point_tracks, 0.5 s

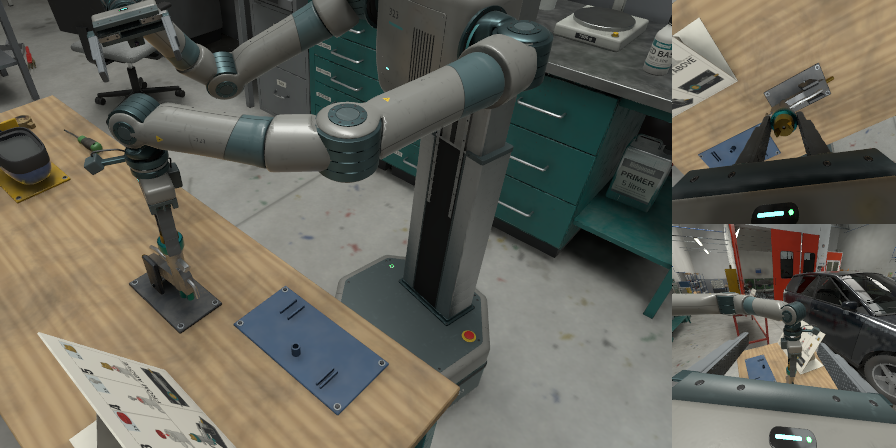R -368 -304 992, 38 74 -55, -92 34 -17, 128. L -320 30 1012, -1 75 66, -46 -58 67, 47. Base. Camera 889, 1 -75 -66
0: (129.4, 27.4, 1.058)
1: (177.8, 50.4, 1.004)
2: (100.3, 73.2, 0.979)
10: (155.3, 189.2, 0.934)
11: (164.4, 228.5, 1.035)
12: (173.3, 249.7, 0.990)
base: (0.000, 0.000, 0.000)

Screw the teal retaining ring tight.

0: (129.4, 27.3, 1.058)
1: (177.9, 50.3, 1.004)
2: (100.4, 73.2, 0.979)
10: (155.8, 187.5, 0.932)
11: (163.0, 220.6, 1.048)
12: (176.3, 255.5, 0.974)
